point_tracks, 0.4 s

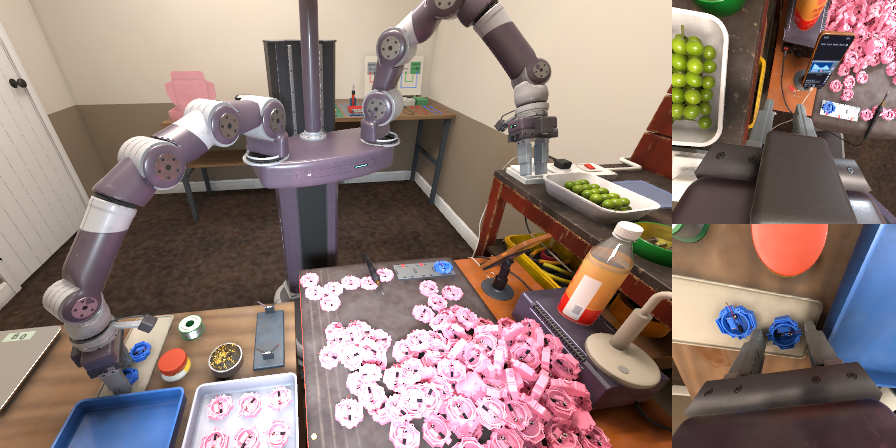R -451 319 635, -1 84 54, 47 48 -74, 56. L 482 -131 733, 7 100 6, -99 7 -13, 30. Base. Camera 1303, 0 -84 -54
0: (98.2, 337.4, 0.571)
1: (122.8, 358.9, 0.664)
2: (120.9, 389.5, 0.607)
10: (530.9, 119.2, 0.726)
11: (523.1, 169.6, 0.729)
12: (541.6, 168.6, 0.736)
base: (0.000, 0.000, 0.000)

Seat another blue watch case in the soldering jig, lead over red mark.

0: (98.2, 337.7, 0.571)
1: (122.8, 359.7, 0.663)
2: (121.0, 389.1, 0.609)
10: (530.9, 119.2, 0.726)
11: (523.1, 169.6, 0.730)
12: (541.6, 168.6, 0.736)
